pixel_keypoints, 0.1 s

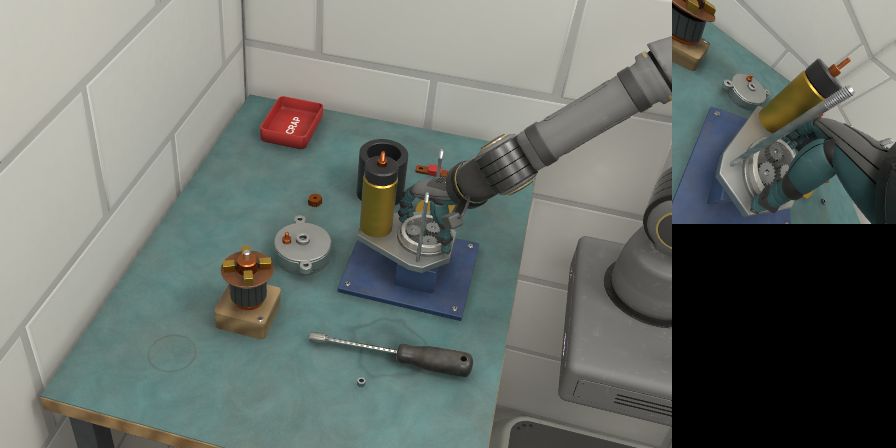R 132 9 1234, -5 73 68, -63 -55 55, 74, tips 12 -5 104, 18 81 105, 4 81 105. Base. Camera 901, 4 -75 -66

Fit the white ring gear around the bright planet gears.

R599397489612521488566465491t500494499i500507499m500507500 B500500500
